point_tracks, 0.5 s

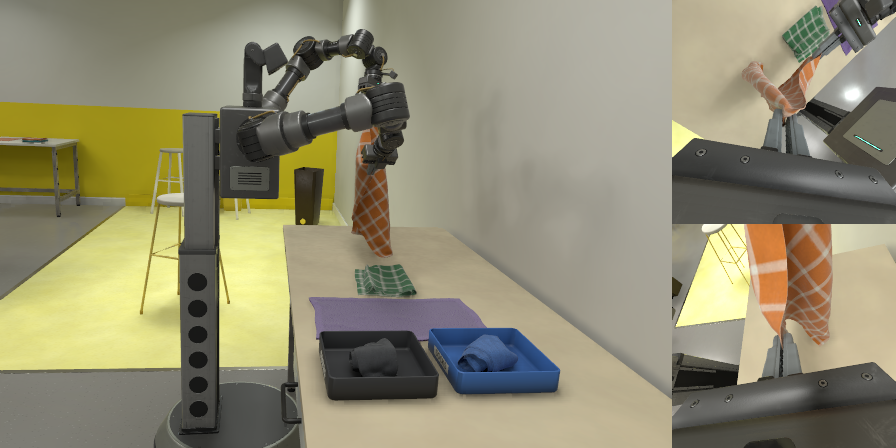R 120 -183 1877, -24 47 85, 96 2 26, 2. L 129 -413 2021, -8 99 -9, -72 -12 -69, 7. Base. Camera 1385, 5 -97 -22
0: (380.9, 149.6, 1.774)
1: (366.9, 169.7, 1.874)
2: (373.0, 169.9, 1.880)
10: (372.1, 80.2, 2.032)
11: (367.4, 110.6, 2.012)
12: (372.3, 112.5, 2.030)
base: (0.000, 0.000, 0.000)

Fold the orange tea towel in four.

0: (378.3, 123.3, 1.759)
1: (367.1, 151.9, 1.842)
2: (372.7, 152.3, 1.846)
10: (365.2, 80.8, 2.052)
11: (362.3, 111.7, 2.038)
12: (365.4, 113.2, 2.059)
